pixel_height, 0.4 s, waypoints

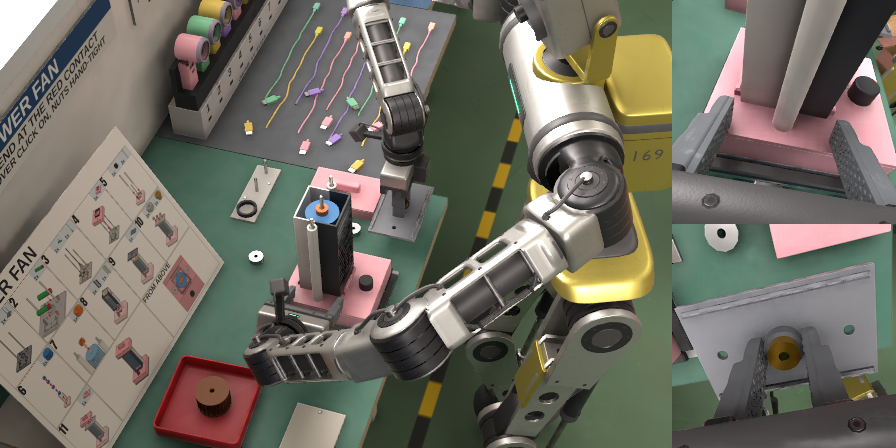R 63 1387 1295, 0 100 0, 31 0 95, 27. L -89 1399 1095, 29 42 86, 95 0 -32, 73. Base. Camera 1459, -3 74 67, 100 4 0

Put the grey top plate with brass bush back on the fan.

R391144232500500500496 L314300058499500500500
